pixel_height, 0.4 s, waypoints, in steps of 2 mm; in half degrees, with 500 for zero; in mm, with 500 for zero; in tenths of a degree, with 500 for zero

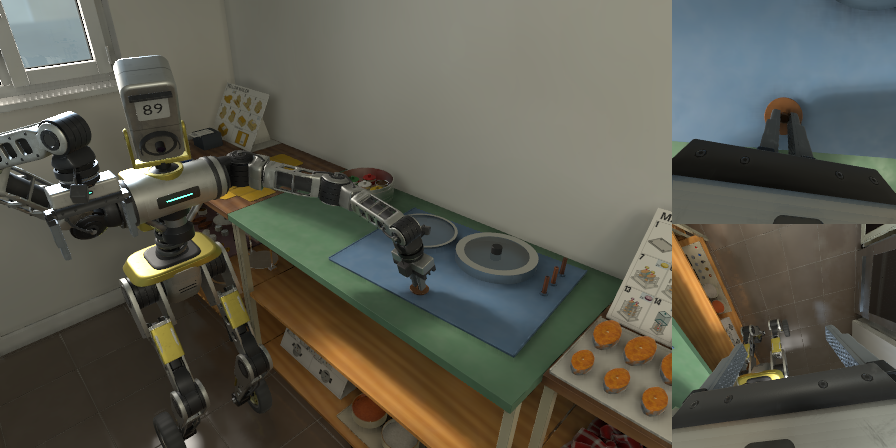R -459 439 744, 0 100 0, -77 0 -64, 110. L 204 788 1045, 24 95 20, 64 0 -77, 12. Base. Camera 1641, -2 49 87, 100 4 0

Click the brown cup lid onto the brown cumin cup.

L418270444500500500495
